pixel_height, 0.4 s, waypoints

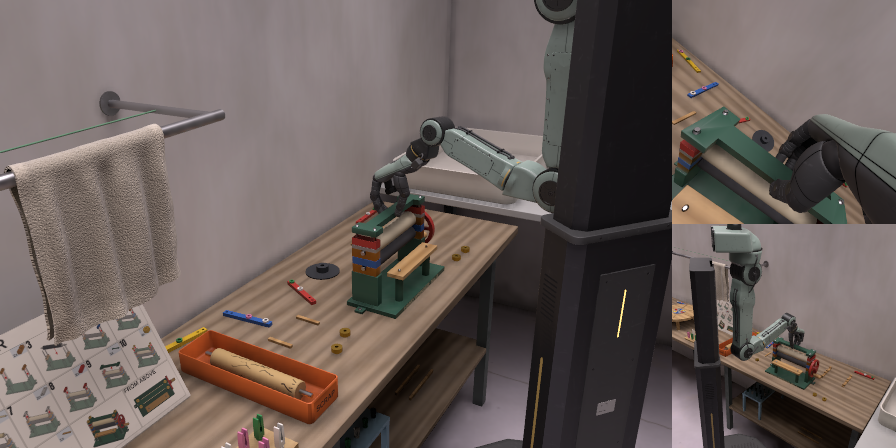R 129 632 1595, 0 100 3, -85 -1 52, 25, tips 20 34 149, 30 78 150, 8 78 150, -14 52 68. Base. Camera 866, -1 39 92, 100 3 0

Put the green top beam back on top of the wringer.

R389209232500499500484t502544480i497475491m499477489r500499500 B500500500
